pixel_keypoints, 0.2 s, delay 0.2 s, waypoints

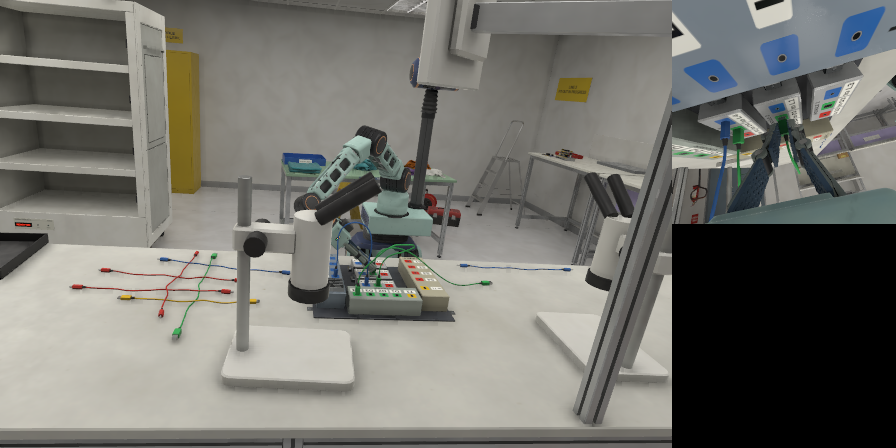R 106 129 1374, 69 67 29, -9 -32 94, 15. Base. Camera 606, 8 -95 -31

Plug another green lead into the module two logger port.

R506529503532567509531563499 B500500500
